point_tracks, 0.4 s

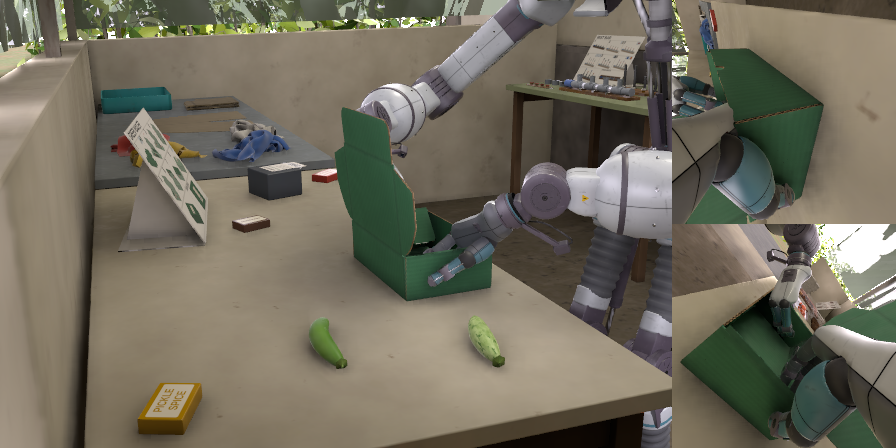R 84 6 1544, -22 98 -2, 37 7 -93, 35, tips 22 32 153, 30 87 154, 6 88 154. L 175 97 1337, -73 66 -17, 29 7 -96, 5, tips 16 -37 153, 28 -63 153, 6 -61 151. Base. Camera 1285, -3 -96 -28
0: (387.9, 169.9, 1.546)
1: (369.8, 225.1, 1.569)
2: (380.8, 227.1, 1.518)
3: (0.022, 0.032, 0.153)
4: (0.030, 0.087, 0.154)
5: (0.006, 0.088, 0.154)
10: (478.5, 232.8, 1.358)
11: (434.9, 277.9, 1.326)
12: (429.3, 276.0, 1.349)
13: (0.016, -0.037, 0.153)
14: (0.028, -0.063, 0.153)
15: (0.006, -0.061, 0.151)
base: (0.000, 0.000, 0.000)

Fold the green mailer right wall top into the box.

0: (396.8, 178.4, 1.545)
1: (369.9, 229.3, 1.570)
2: (378.3, 233.5, 1.530)
3: (0.022, 0.039, 0.152)
4: (0.030, 0.081, 0.153)
5: (0.006, 0.085, 0.154)
10: (478.8, 241.8, 1.364)
11: (433.2, 284.5, 1.332)
12: (428.6, 282.9, 1.351)
13: (0.024, -0.064, 0.145)
14: (0.029, -0.050, 0.147)
15: (0.006, -0.060, 0.150)
